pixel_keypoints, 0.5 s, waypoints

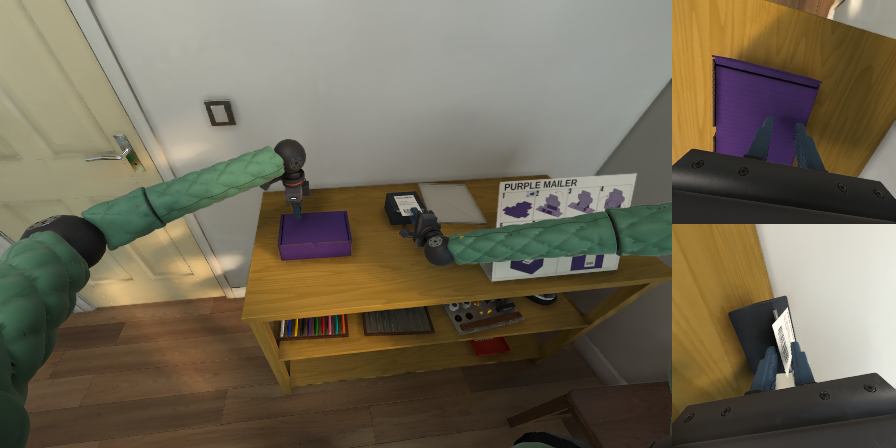R 274 -35 896, -10 -54 84, -2 -84 -54, 20. L -126 -40 843, 0 69 72, -9 -72 69, 30. Camera 1461, 0 -73 -68

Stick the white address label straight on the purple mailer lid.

R589509508575487504576476510 L457437499
